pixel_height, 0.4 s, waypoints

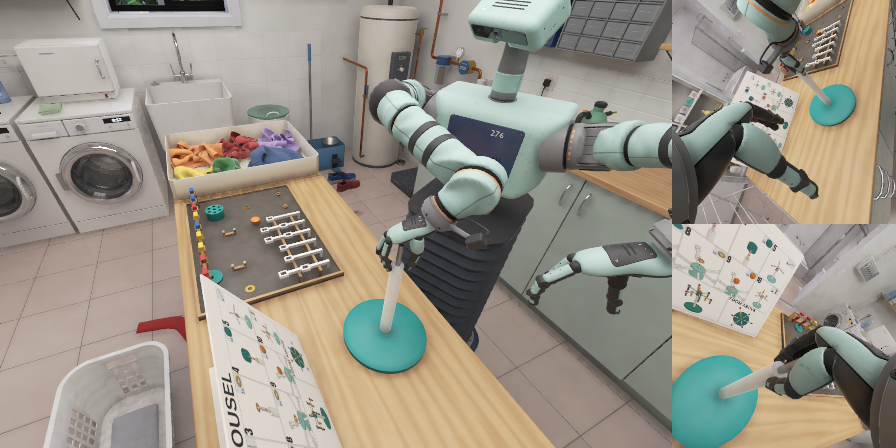R 127 424 435, -1 100 0, -99 -1 12, 18, tips 13 23 104, 18 54 106, 3 53 105. L 333 339 285, 0 100 -1, 97 0 -22, 81, tips 13 10 103, 18 -89 104, 3 -90 105. Base. Camera 647, 1 60 80, 100 -2 0

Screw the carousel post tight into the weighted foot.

R397265223501445499506t500497500i500503500m500502500 L572300308500500500500t500500500 B500500500
